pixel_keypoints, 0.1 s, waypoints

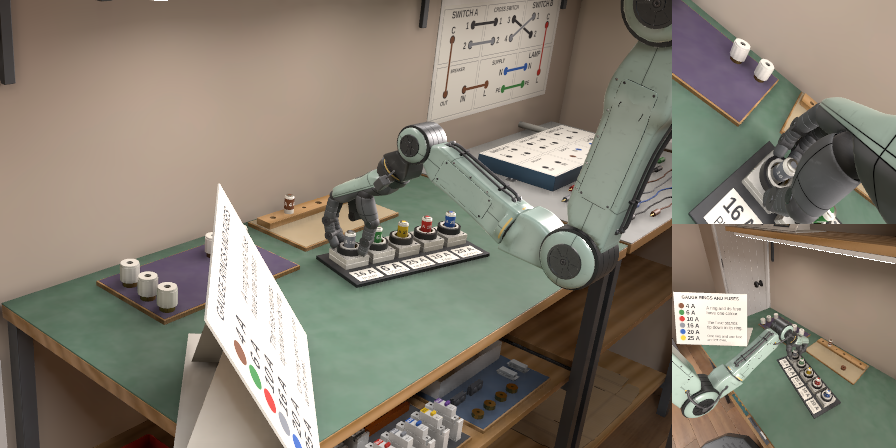R 26 35 1675, -8 92 38, -78 -30 55, 40, tips 19 24 149, 31 83 150, 7 84 150, -14 51 67. Base. Camera 723, 8 -92 -38

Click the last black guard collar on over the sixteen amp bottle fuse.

R518437499527532498499516500t500500500i500501500m500501500r500499501 B500500500
